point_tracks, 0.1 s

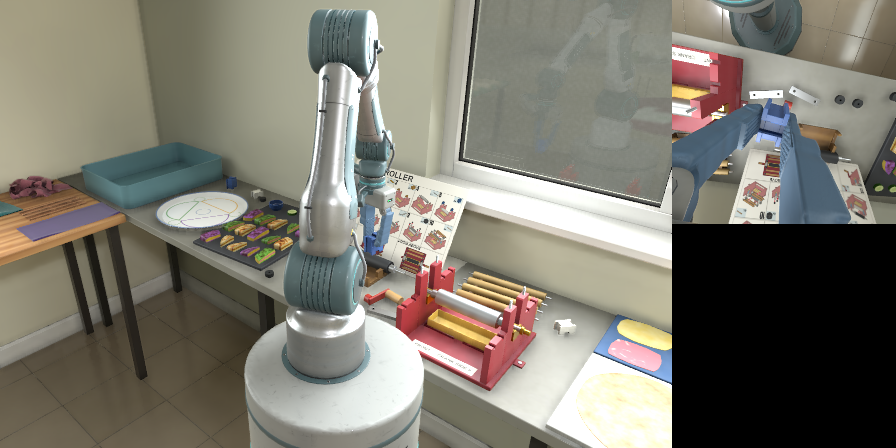R 87 36 1346, 0 90 44, -69 -32 65, 27. Base. Camera 838, 0 -90 -43
0: (370.8, 193.8, 1.293)
1: (375.9, 240.2, 1.331)
2: (362.5, 234.0, 1.361)
base: (0.000, 0.000, 0.000)

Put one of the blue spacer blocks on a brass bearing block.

0: (390.2, 195.8, 1.267)
1: (393.7, 242.5, 1.307)
2: (382.5, 237.6, 1.331)
